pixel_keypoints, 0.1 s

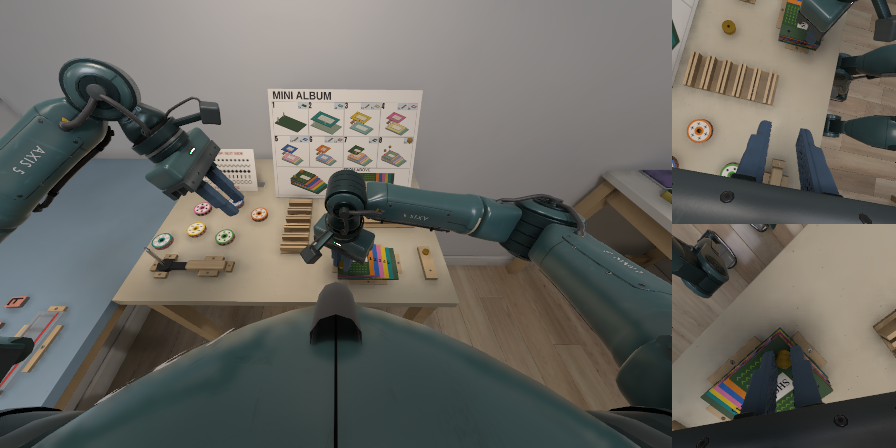R 14 89 510, -1 64 76, -87 -38 32, 15. L -191 -40 415, 43 58 69, 0 76 -65, 26. Base. Head 0 50. Camera 1294, 0 -64 -76

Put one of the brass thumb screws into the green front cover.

R507510507511562508500554504 E501500
